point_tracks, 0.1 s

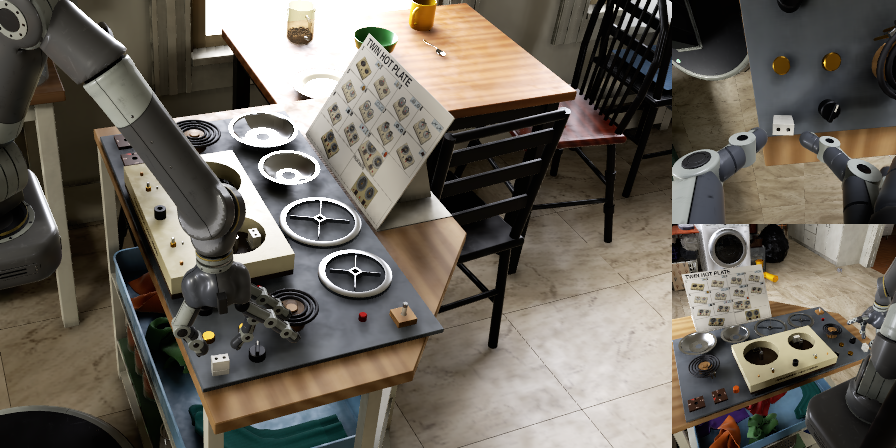R -201 203 1564, -3 81 59, 96 -14 25, 38, tips 0 -32 176, 30 124 157, 0 29 178, -30 124 157. Base. Camera 2050, 8 -80 -59
0: (215.7, 287.2, 1.493)
1: (202.3, 343.2, 1.556)
2: (235.3, 337.3, 1.571)
3: (0.000, -0.032, 0.176)
4: (0.030, 0.124, 0.157)
5: (0.000, 0.029, 0.178)
6: (-0.030, 0.124, 0.157)
base: (0.000, 0.000, 0.000)

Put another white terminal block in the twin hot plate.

0: (215.6, 288.9, 1.495)
1: (202.1, 344.8, 1.558)
2: (235.4, 338.9, 1.573)
4: (0.030, 0.125, 0.157)
5: (0.000, 0.030, 0.178)
